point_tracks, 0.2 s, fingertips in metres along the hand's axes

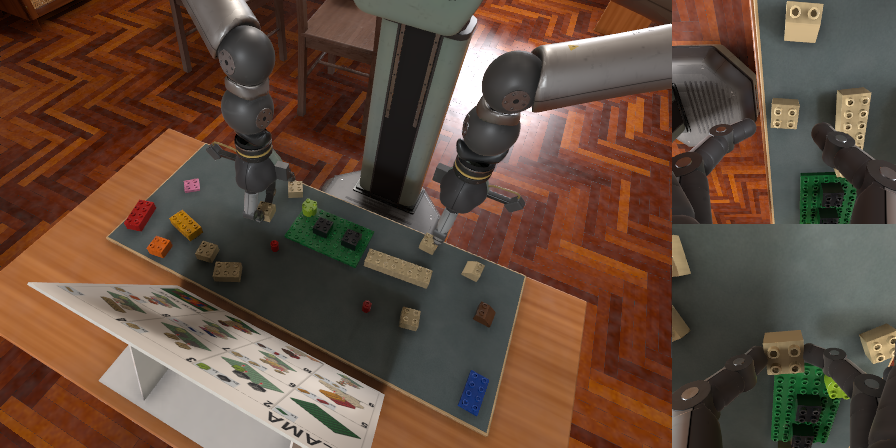R -141 -33 784, -4 60 80, 30 -76 58, 25, tips 0 -22 144, 23 91 139, 0 21 146, -23 91 139. L 208 4 756, -5 60 80, -53 66 -53, 46, tips 0 32 145, 23 -103 129, 0 -31 146, -23 -102 129. Base. Camera 688, 5 -59 -80
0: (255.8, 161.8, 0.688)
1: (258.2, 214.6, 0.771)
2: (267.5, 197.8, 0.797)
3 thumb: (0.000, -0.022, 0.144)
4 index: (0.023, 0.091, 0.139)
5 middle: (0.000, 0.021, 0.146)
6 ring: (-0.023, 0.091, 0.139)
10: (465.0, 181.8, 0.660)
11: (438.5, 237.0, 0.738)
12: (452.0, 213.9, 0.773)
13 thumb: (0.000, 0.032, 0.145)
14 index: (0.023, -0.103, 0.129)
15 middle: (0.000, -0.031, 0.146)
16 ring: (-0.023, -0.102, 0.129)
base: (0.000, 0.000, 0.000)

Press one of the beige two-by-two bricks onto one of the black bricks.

0: (286.3, 165.9, 0.680)
1: (286.6, 215.8, 0.767)
2: (292.9, 204.5, 0.785)
3 thumb: (0.000, 0.000, 0.135)
4 index: (0.023, 0.085, 0.143)
5 middle: (0.000, -0.013, 0.129)
6 ring: (-0.023, 0.085, 0.143)
10: (465.3, 182.2, 0.660)
11: (438.7, 237.3, 0.738)
12: (452.2, 214.1, 0.773)
13 thumb: (0.000, 0.033, 0.145)
16 ring: (-0.023, -0.101, 0.130)
